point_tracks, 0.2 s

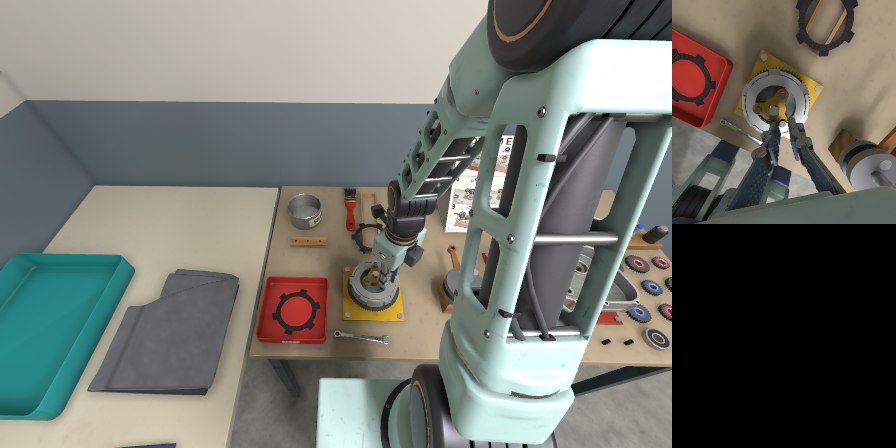R 127 133 710, 0 63 77, 73 -53 43, 16. Base. Camera 752, 0 -63 -77
0: (394.9, 249.8, 0.618)
1: (382.2, 282.1, 0.703)
2: (391.9, 273.2, 0.718)
base: (0.000, 0.000, 0.000)

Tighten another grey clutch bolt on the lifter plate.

0: (395.6, 249.1, 0.619)
1: (384.7, 282.7, 0.702)
2: (390.5, 271.2, 0.722)
